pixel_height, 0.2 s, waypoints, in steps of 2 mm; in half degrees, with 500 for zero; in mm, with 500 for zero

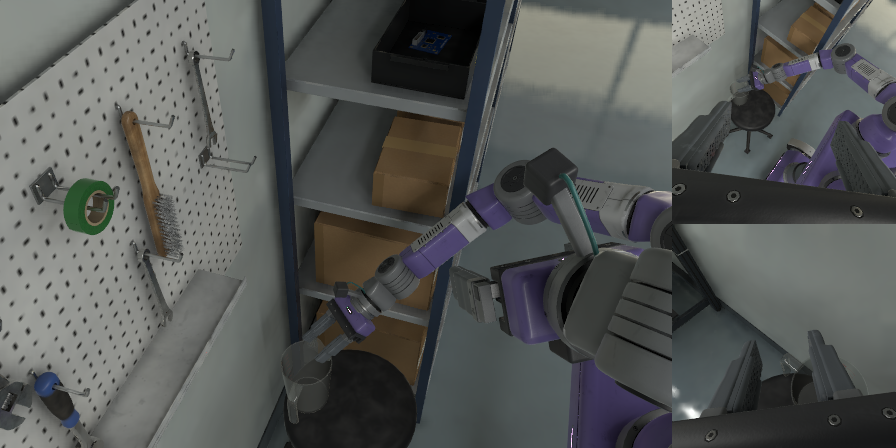R -40 1064 724, -74 56 -37, -49 -8 87, 45. L 159 397 347, -7 65 75, 98 -10 18, 94. Camera 1912, 0 70 71, 100 0 0

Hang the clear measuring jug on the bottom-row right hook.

R316346420501500499500 L519271757
